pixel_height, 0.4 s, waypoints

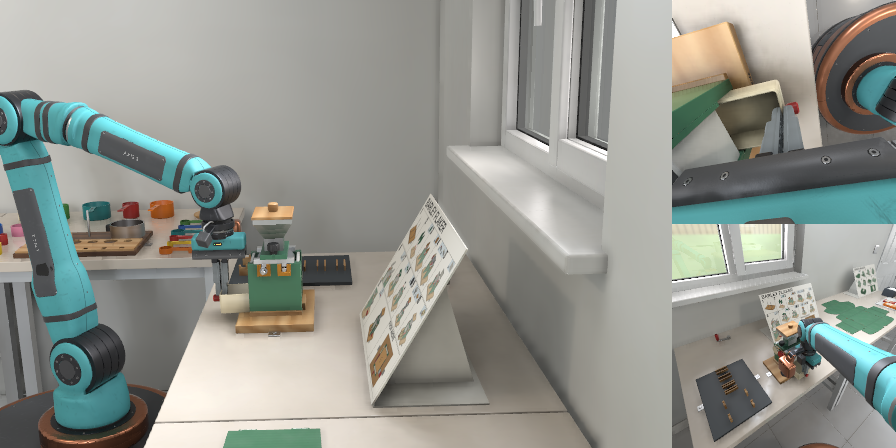R -257 535 1602, 0 100 -1, -100 0 -2, 2. Camera 586, 0 24 97, 100 2 0

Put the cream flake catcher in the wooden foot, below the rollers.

R229288050500500500498
